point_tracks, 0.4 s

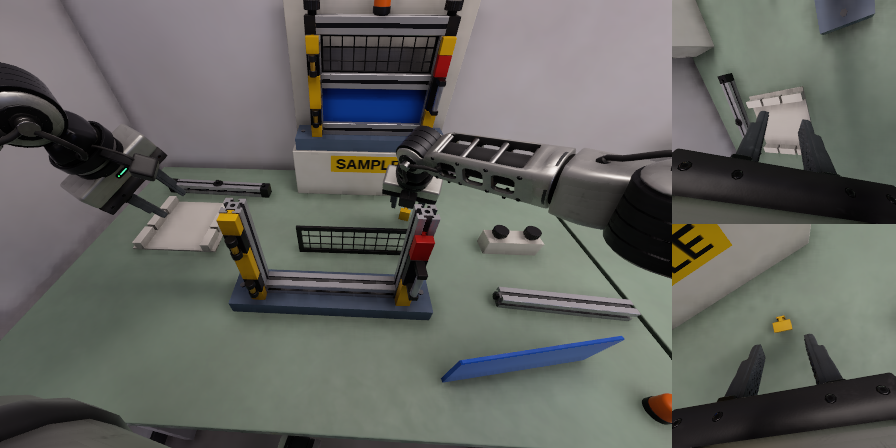R 170 -45 619, 15 37 92, 94 25 -25, 48. L -291 -42 445, 11 35 93, -52 82 -25, 37. Base. Head 15 45. Camera 479, 0 -71 -71
0: (412.0, 177.8, 0.510)
1: (391.6, 201.3, 0.628)
2: (420.0, 207.8, 0.611)
10: (100.5, 158.2, 0.334)
11: (155.2, 212.1, 0.438)
12: (177.6, 186.1, 0.453)
base: (0.000, 0.000, 0.000)
head: (0.260, 0.785)

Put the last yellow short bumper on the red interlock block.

0: (410.6, 183.7, 0.533)
1: (391.2, 205.7, 0.651)
2: (418.5, 212.0, 0.634)
10: (100.7, 158.2, 0.334)
11: (155.4, 212.1, 0.438)
12: (177.8, 186.0, 0.453)
